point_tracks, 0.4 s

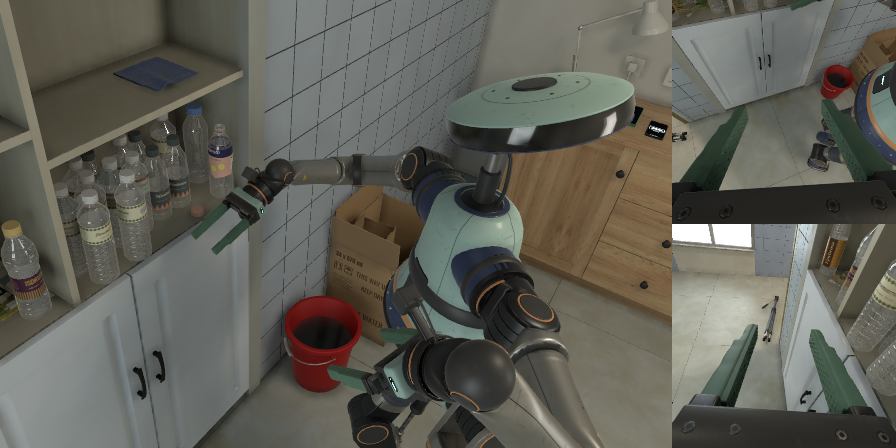R -277 36 1299, -65 67 -37, -75 -48 46, 56. L 36 170 794, -46 10 88, 77 -44 45, 80. Camera 988, 9 -79 -61
0: (245.6, 203.1, 1.343)
1: (218.1, 248.4, 1.282)
2: (195.0, 231.1, 1.316)
10: (415.1, 362.1, 0.688)
11: (390.2, 332.6, 0.817)
12: (332.8, 373.6, 0.771)

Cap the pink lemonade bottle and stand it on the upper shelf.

0: (232.6, 228.3, 1.420)
1: (198.8, 264.0, 1.344)
2: (180.5, 246.7, 1.386)
10: (415.1, 362.0, 0.688)
11: (390.1, 332.6, 0.817)
12: (332.7, 373.6, 0.771)
